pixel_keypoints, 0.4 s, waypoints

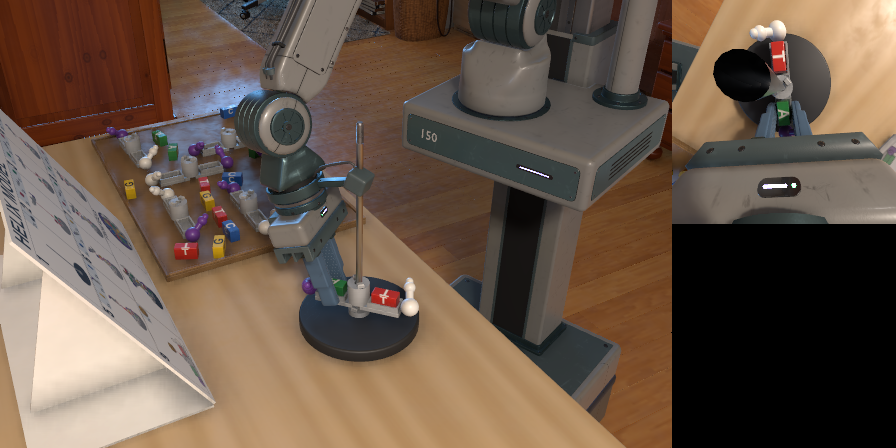R -3 80 909, 30 86 40, -37 50 -78, 22. Camera 598, -1 -84 -54

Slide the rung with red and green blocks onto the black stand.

R463479493497595490492609508
